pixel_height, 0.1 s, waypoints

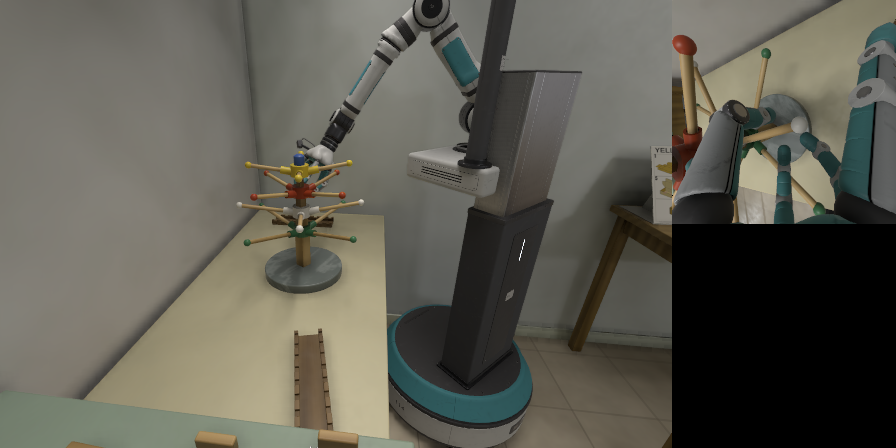R -106 334 1065, -51 81 -30, 82 56 14, 43, tips 0 -30 147, 112 -37 130, 17 24 147, -17 24 147, -110 -36 131. Base. Camera 576, 0 41 91, 100 0 0

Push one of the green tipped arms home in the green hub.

R306182253500501500501t500500500i502500498m500501500r500500500l497499497 B500500500
